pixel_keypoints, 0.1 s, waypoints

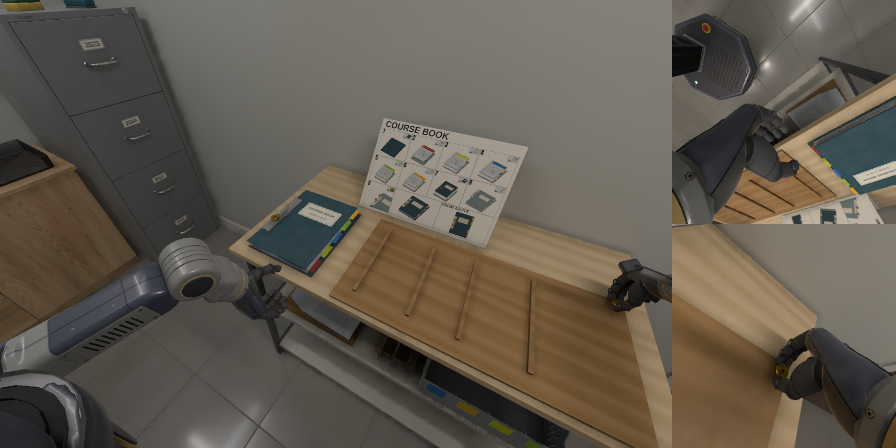R 676 187 649, 0 75 66, 51 -57 64, 17, tips 15 31 124, 24 61 125, 6 65 125, -10 40 61, -21 39 55. L -136 129 599, 49 -18 85, 17 -94 -30, 47, tips 15 -16 124, 21 -78 125, 4 -78 125, -13 -78 122, -28 -80 109. Base. Camera 595, 0 -75 -66

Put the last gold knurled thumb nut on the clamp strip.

R821564492782617501781607486t500509498i500498499m500495498r500500498l500501498 L394621500440567501437602498t500500500i500500500m500500500r500500500l500500500 B500499500
